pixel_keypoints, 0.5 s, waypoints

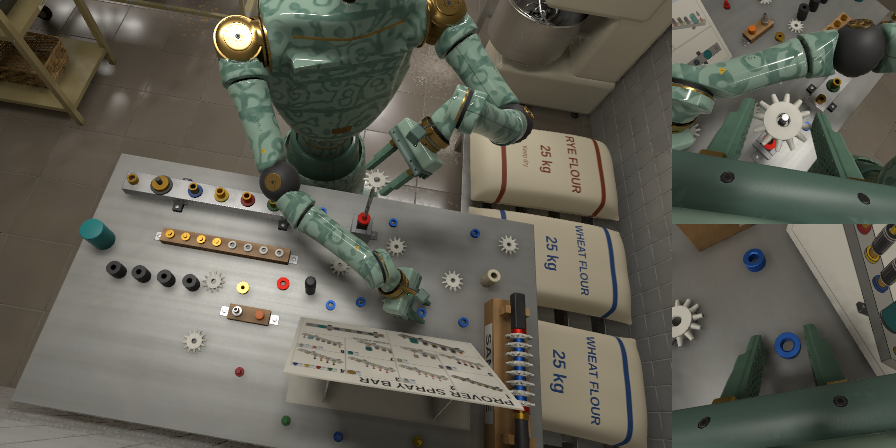R 213 215 1032, 60 56 57, -39 83 -41, 38. L 88 -95 858, -69 54 48, -41 -84 36, 55. Base. Camera 1029, 6 -41 -91

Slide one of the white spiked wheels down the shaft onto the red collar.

R560593500588612500581644500 L575422624528451613541486620 B500500500
